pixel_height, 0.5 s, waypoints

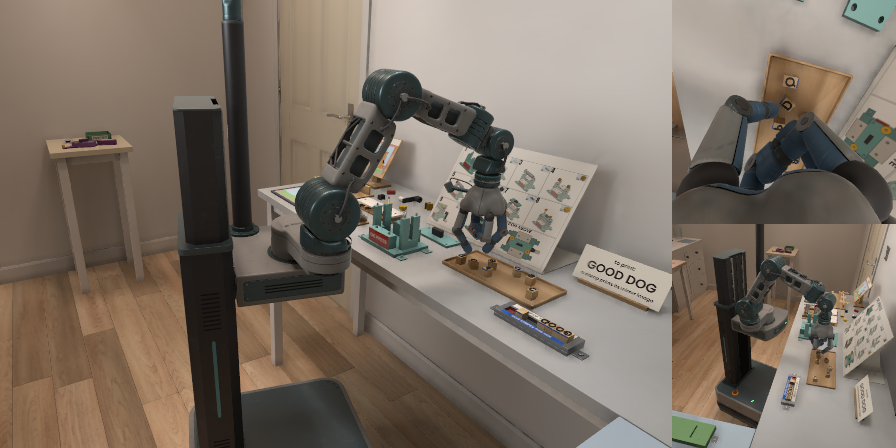R 364 460 1067, 0 100 0, 100 0 4, 25, tips 0 -22 158, -23 0 94, 0 22 157, 16 0 122. Base. Camera 528, 1 36 93, 100 -2 0

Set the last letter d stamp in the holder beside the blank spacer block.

R473258032499494500499t500501500i499500504m500500500r508500484 B500500500
